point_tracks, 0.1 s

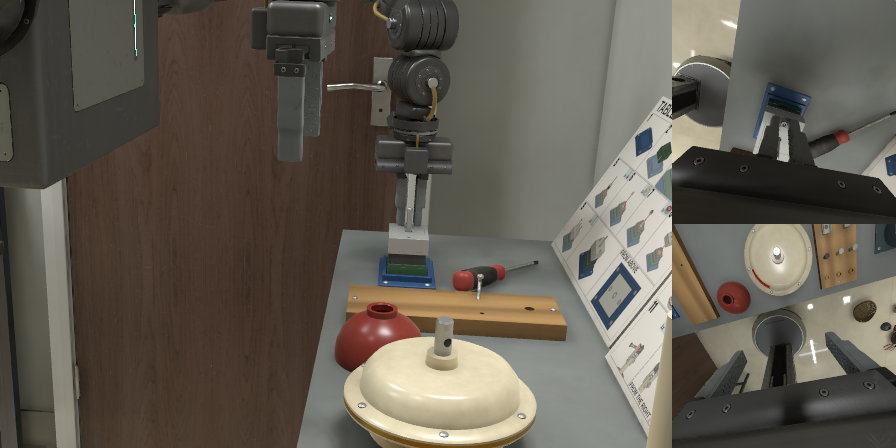R -33 -83 801, -4 96 29, -11 28 -95, 110. L 111 -10 1305, -4 96 28, 100 3 4, 14. Base. Camera 444, 4 -96 -29
0: (303.1, 0.4, 0.766)
1: (309.1, 121.8, 0.863)
2: (288.4, 147.3, 0.739)
10: (413.5, 138.0, 1.271)
11: (419.3, 216.4, 1.305)
12: (397.0, 215.7, 1.304)
base: (0.000, 0.000, 0.000)

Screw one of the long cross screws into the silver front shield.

0: (303.2, 0.3, 0.767)
1: (309.2, 121.7, 0.863)
2: (288.5, 147.2, 0.739)
10: (413.2, 138.3, 1.270)
11: (417.1, 215.0, 1.314)
12: (398.9, 217.6, 1.296)
